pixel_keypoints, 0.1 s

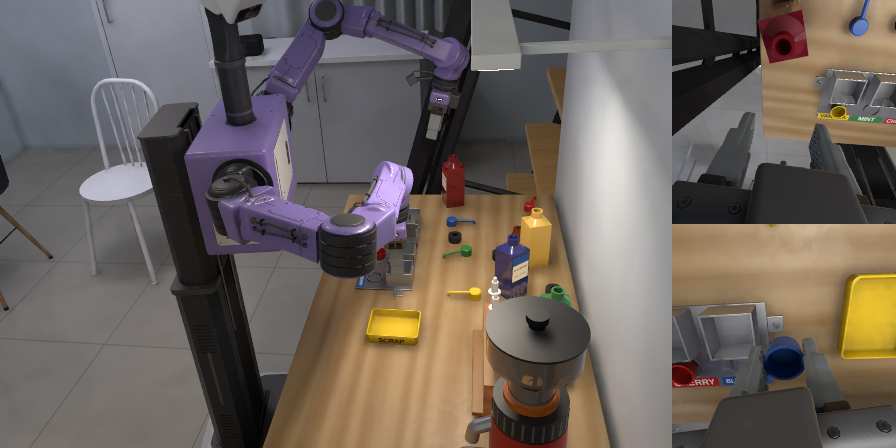R 137 91 1414, 10 86 51, -5 51 -86, 36. L 268 -257 1701, -12 82 56, -30 51 -80, 54. Base. Camera 905, -10 -85 -51

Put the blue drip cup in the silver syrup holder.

R538478538542535534541552540 L606297500 B500500500
